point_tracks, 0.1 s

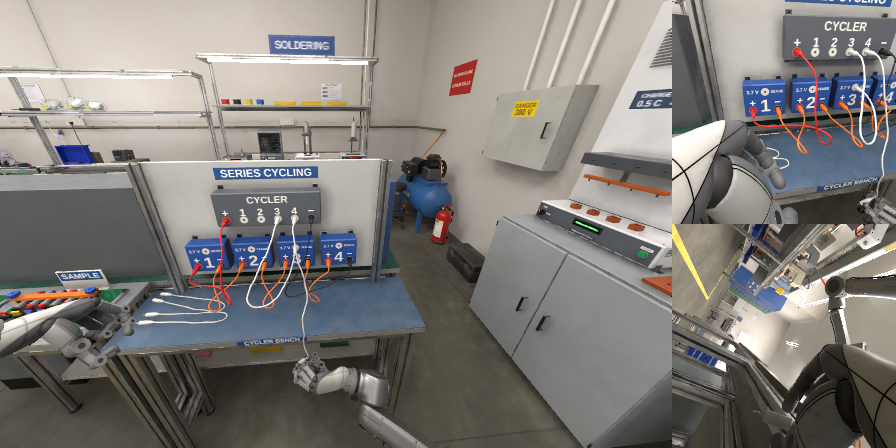R -108 430 706, -73 -37 58, -64 6 -77, 12, tips 16 31 123, 18 71 124, 7 47 80, -11 44 72. L -390 218 412, 56 69 45, 17 43 -89, 11, tips 17 -31 122, 18 -70 123, 7 -47 80, -11 -43 71. Base. Camera 1339, 0 -90 -44
0: (327.6, 390.0, 0.637)
1: (304.4, 356.9, 0.718)
2: (296.8, 362.2, 0.694)
3: (0.016, 0.031, 0.123)
4: (0.018, 0.071, 0.124)
5: (0.007, 0.047, 0.080)
6: (-0.011, 0.044, 0.072)
10: (48.5, 307.4, 0.358)
11: (117.0, 349.4, 0.398)
12: (128.2, 334.3, 0.425)
13: (0.017, -0.031, 0.122)
14: (0.018, -0.070, 0.123)
15: (0.007, -0.047, 0.080)
16: (-0.011, -0.043, 0.071)
base: (0.000, 0.000, 0.000)

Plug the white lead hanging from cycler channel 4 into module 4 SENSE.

0: (327.6, 389.6, 0.637)
1: (304.0, 356.8, 0.717)
2: (297.3, 361.5, 0.696)
3: (0.017, 0.035, 0.123)
4: (0.019, 0.068, 0.124)
5: (0.007, 0.047, 0.079)
10: (48.6, 307.3, 0.358)
11: (117.1, 349.3, 0.398)
12: (128.1, 334.3, 0.425)
13: (0.016, -0.032, 0.122)
15: (0.007, -0.047, 0.081)
